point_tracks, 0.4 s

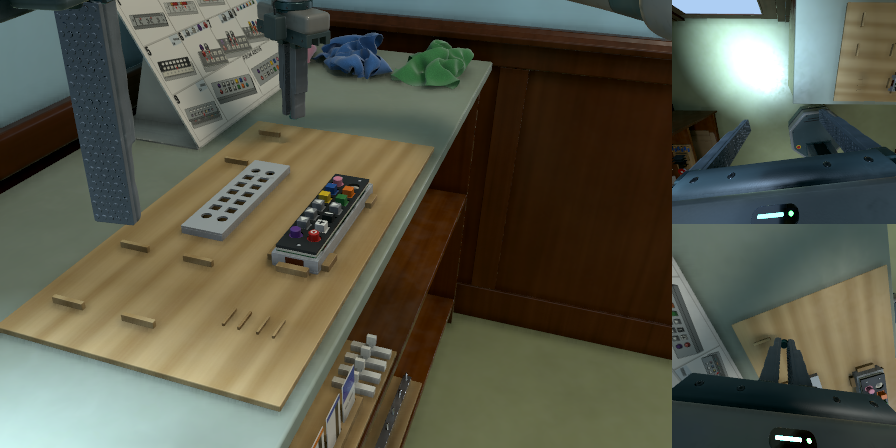R -71 -193 1119, -2 86 50, 66 39 -65, 12. L -136 21 312, -1 87 50, 19 -49 85, 128. Base. Camera 459, 1 -87 -50
0: (291.7, 35.3, 1.058)
1: (287.0, 104.9, 1.129)
2: (298.7, 110.2, 1.109)
10: (-22.4, 2.4, 0.253)
11: (118.0, 196.2, 0.375)
12: (-68.3, 376.0, 0.249)
base: (0.000, 0.000, 0.000)

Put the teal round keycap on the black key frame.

0: (321.6, 47.2, 0.952)
1: (320.6, 123.2, 1.023)
2: (323.2, 129.8, 1.000)
10: (-22.7, 2.5, 0.252)
11: (118.0, 196.0, 0.375)
12: (-68.3, 376.4, 0.249)
